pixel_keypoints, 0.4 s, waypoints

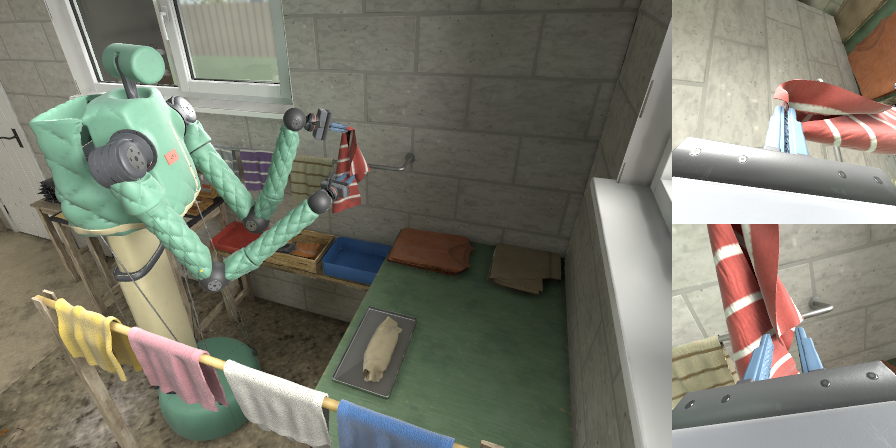R 50 -194 1702, 55 -54 64, 83 26 -50, 30. L 35 -382 1644, 93 8 36, -24 86 44, 2. Base. Camera 1974, -6 -85 -53

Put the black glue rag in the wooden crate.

R504443512514421512524424512 L480349500507363501508350498 B500500500
